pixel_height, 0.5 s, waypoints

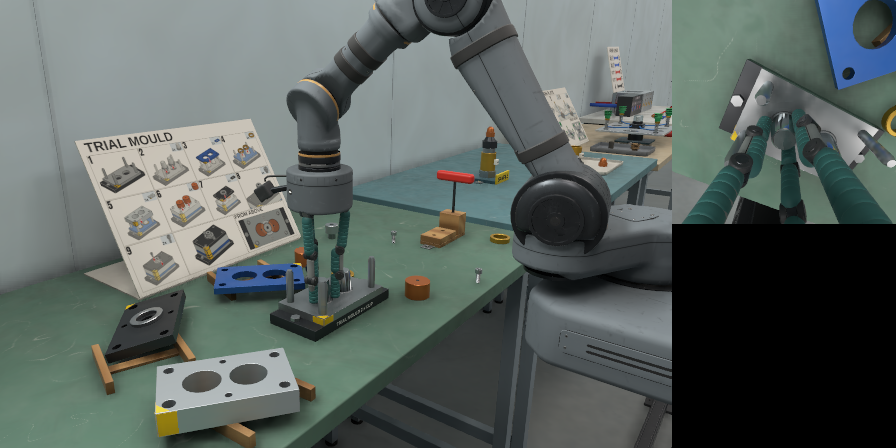R -26 363 811, 0 100 0, -52 0 86, 29. Base. Camera 411, 0 30 95, 100 1 0

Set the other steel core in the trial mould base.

R320289047501500499515
